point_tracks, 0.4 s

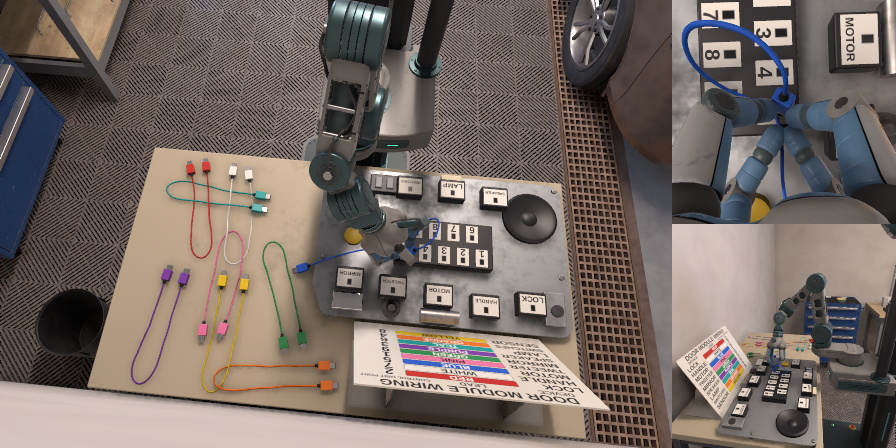R 149 59 1055, 46 40 79, -71 70 7, 13, tips 0 -21 157, 15 0 153, 0 10 151, -10 0 151. Base. Camera 1074, 1 -38 -93
0: (379.8, 228.4, 0.960)
1: (405.5, 243.8, 1.054)
2: (395.0, 253.8, 1.056)
3: (0.000, -0.021, 0.157)
4: (0.015, 0.000, 0.153)
5: (0.000, 0.010, 0.151)
6: (-0.010, 0.000, 0.151)
base: (0.000, 0.000, 0.000)

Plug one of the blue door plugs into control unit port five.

0: (393.2, 228.1, 0.946)
1: (401.3, 245.7, 1.054)
2: (394.5, 251.1, 1.052)
3: (0.000, -0.009, 0.151)
4: (0.005, 0.000, 0.148)
5: (0.000, 0.006, 0.149)
6: (-0.006, 0.000, 0.149)
